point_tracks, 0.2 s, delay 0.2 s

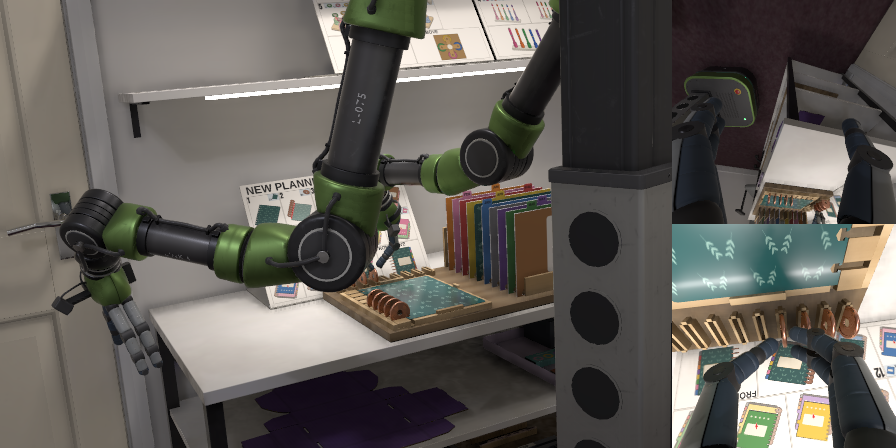R 88 87 1684, -12 91 40, -91 6 -42, 12, tips 0 -15 145, 12 14 146, -12 14 147. L -319 196 1152, 25 92 31, -56 -12 82, 126, tips 0 75 145, 12 -74 147, -12 -74 147. Base. Camera 1295, -8 -98 -21
0: (381.0, 213.1, 1.636)
1: (379.6, 260.4, 1.691)
2: (367.3, 261.6, 1.677)
3: (0.000, -0.015, 0.145)
4: (0.012, 0.014, 0.146)
5: (-0.012, 0.014, 0.147)
10: (104.9, 279.3, 1.115)
11: (117.0, 336.1, 1.212)
12: (147.6, 360.7, 1.092)
13: (0.000, 0.075, 0.145)
14: (0.012, -0.074, 0.147)
15: (-0.012, -0.074, 0.147)
base: (0.000, 0.000, 0.000)

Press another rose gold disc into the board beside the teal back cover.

0: (381.4, 218.6, 1.639)
1: (380.2, 265.7, 1.693)
2: (367.8, 267.0, 1.679)
10: (104.8, 279.4, 1.115)
11: (117.0, 336.1, 1.212)
12: (147.6, 360.7, 1.092)
13: (0.000, 0.076, 0.145)
